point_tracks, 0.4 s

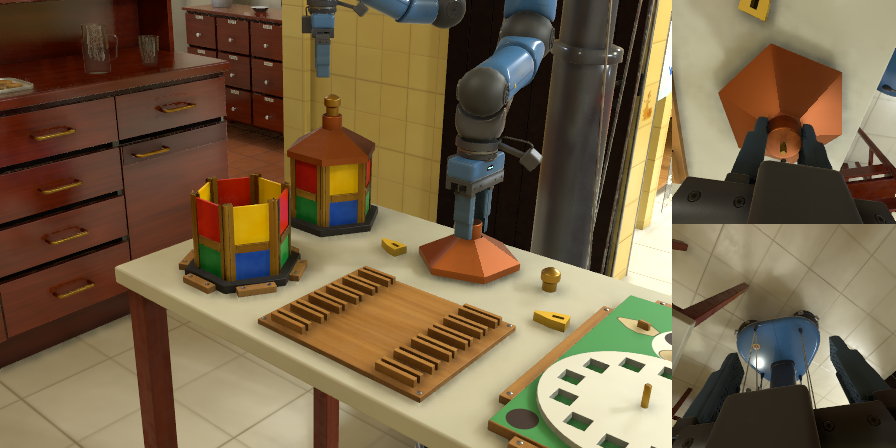R -32 -357 1726, -1 93 38, -6 -38 92, 94. L 221 5 1235, -1 92 38, 67 -27 69, 35. Base. Camera 526, 1 -93 -38
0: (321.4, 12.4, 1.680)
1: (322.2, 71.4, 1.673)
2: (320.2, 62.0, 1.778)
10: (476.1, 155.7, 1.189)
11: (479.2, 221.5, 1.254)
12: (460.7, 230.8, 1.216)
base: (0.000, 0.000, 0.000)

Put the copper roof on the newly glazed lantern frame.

0: (321.4, 12.4, 1.681)
1: (322.2, 71.3, 1.673)
2: (320.2, 62.0, 1.779)
10: (473.0, 109.4, 1.161)
11: (470.5, 181.9, 1.213)
12: (463.7, 184.9, 1.199)
